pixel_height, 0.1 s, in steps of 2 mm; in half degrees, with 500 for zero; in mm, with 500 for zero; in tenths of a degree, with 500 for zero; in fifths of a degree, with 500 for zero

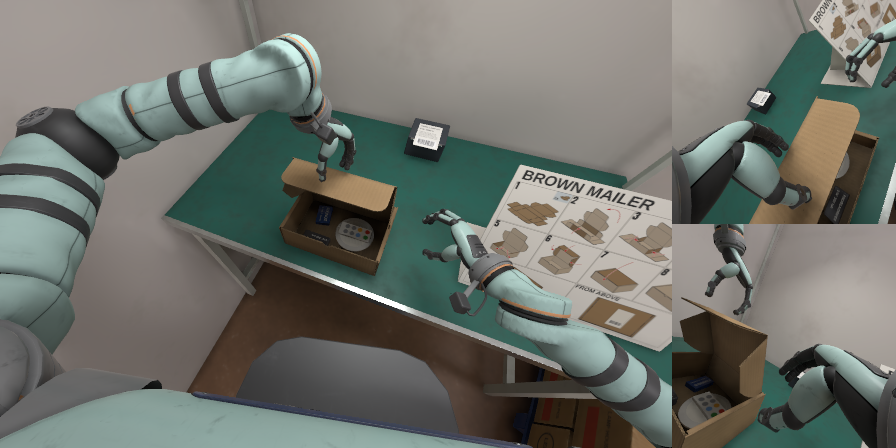R 177 441 256, -46 76 47, 8 -49 87, 48, tips 13 9 104, 18 70 105, 4 70 105. L -6 361 361, -9 97 -22, -68 -22 -70, 52, tips 13 -7 105, 17 -72 105, 3 -72 105. Base. Head 7 52. Camera 1405, -1 84 55, 100 1 0

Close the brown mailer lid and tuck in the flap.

R427236482500500500499t500500500i500500500m500499500 L337177510500500499501t500501500i500500500m500500500 B500500500
